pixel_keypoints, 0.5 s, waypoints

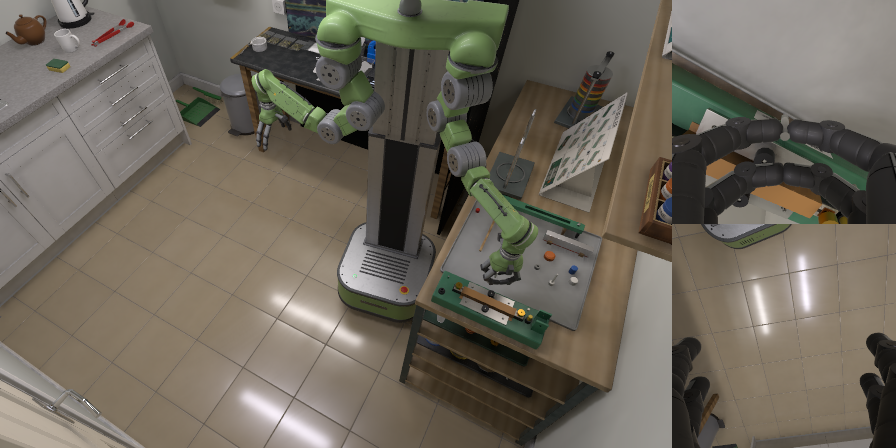R -253 -364 1819, 4 62 79, -61 64 -47, 126, tips 18 -74 147, 18 74 147, -18 74 147, -18 -74 147. L 519 177 1420, 4 62 79, 100 -1 -4, 2, tips 18 9 130, 18 -9 130, -18 -6 129, -18 6 129. Base. Camera 1341, -4 -62 -79

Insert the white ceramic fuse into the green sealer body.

R434332500r500500500 L622559480616591481613589482t500496498i500507496m500504498r500496498 B500500500
